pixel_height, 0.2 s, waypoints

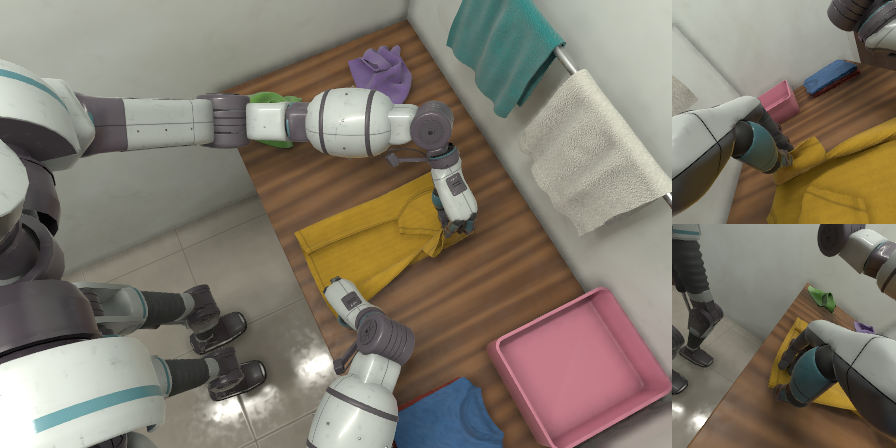R 12 1127 182, -1 100 1, -49 -2 87, 27, tips 21 34 154, 30 81 155, 6 81 155. L 257 1028 350, 12 97 -20, -50 23 84, 0, tips 22 -47 154, 31 -64 156, 5 -58 153. Base. Camera 1148, 0 94 33, 100 0 0

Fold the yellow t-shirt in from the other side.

R340307019500500500490t500506500i500494500m500495500 L449226120t504465484i497525488m502508495 B500500500
